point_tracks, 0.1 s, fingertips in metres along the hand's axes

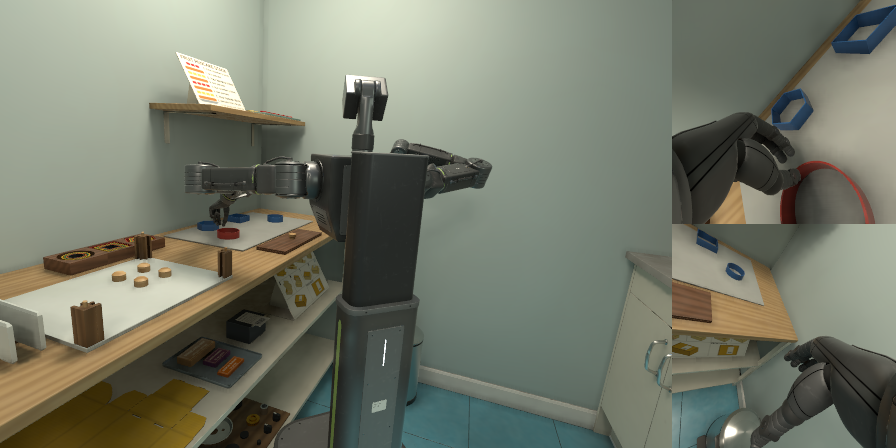R 190 -137 1511, -6 98 21, -40 -22 89, 81, tips 13 -10 103, 18 89 104, 3 90 105, -11 90 102, -24 88 86. L -481 -3 1489, -7 97 22, 86 18 -48, 15, tips 13 -26 104, 20 -53 105, 6 -53 105, -8 -34 55, -17 -33 50. Base. Camera 406, 6 -97 -22
0: (382.5, 162.0, 1.485)
1: (386.1, 192.3, 1.466)
2: (374.1, 189.0, 1.556)
3 thumb: (0.013, -0.010, 0.103)
4 index: (0.018, 0.089, 0.104)
5 middle: (0.003, 0.090, 0.105)
6 ring: (-0.011, 0.090, 0.102)
7 little: (-0.024, 0.088, 0.086)
10: (219.9, 193.7, 1.462)
11: (222.7, 222.9, 1.481)
12: (216.9, 221.5, 1.497)
13 thumb: (0.013, -0.026, 0.104)
14 index: (0.020, -0.053, 0.105)
15 middle: (0.006, -0.053, 0.105)
16 ring: (-0.008, -0.034, 0.055)
17 little: (-0.017, -0.033, 0.050)
base: (0.000, 0.000, 0.000)

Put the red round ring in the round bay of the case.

0: (382.5, 162.0, 1.485)
1: (386.2, 192.3, 1.466)
2: (374.1, 189.0, 1.556)
10: (219.9, 195.3, 1.465)
11: (222.8, 224.4, 1.483)
12: (216.9, 223.0, 1.500)
13 thumb: (0.013, -0.025, 0.105)
15 middle: (0.005, -0.052, 0.105)
